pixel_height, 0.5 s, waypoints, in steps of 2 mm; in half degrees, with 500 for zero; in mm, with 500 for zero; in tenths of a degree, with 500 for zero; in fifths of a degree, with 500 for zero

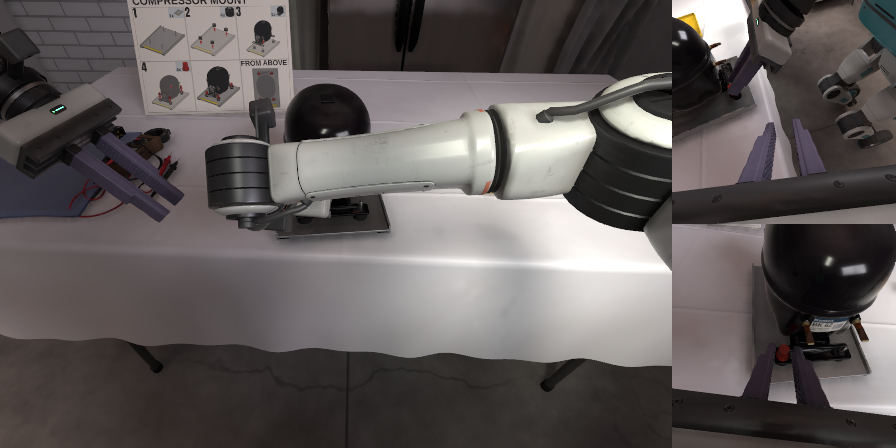R -58 349 415, 9 70 70, 99 0 -13, 25. L -237 286 343, 68 72 -15, -22 0 -98, 25. Base. Head 3 44. Camera 1167, 0 69 72, 100 0 0

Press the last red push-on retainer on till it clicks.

R332204418497485500500 L164202440
